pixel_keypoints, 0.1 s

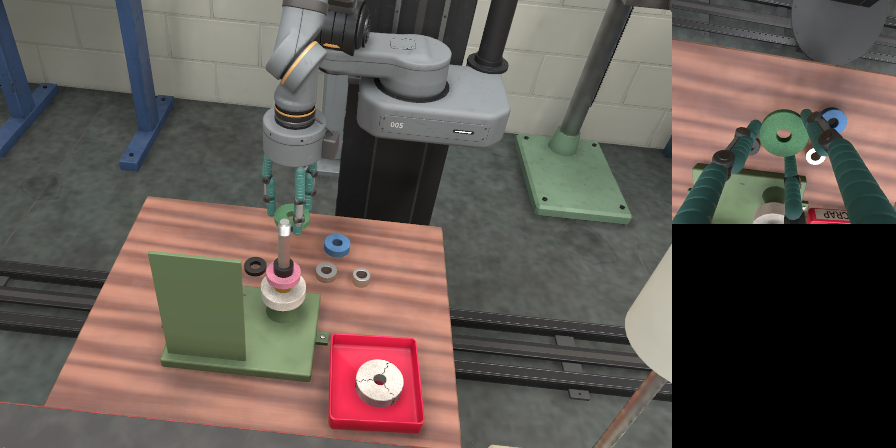R -79 -19 1046, -7 74 67, 68 -46 57, 61. Base. Camera 1499, 8 -74 -67

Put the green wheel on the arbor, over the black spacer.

R457372451440472457470445454
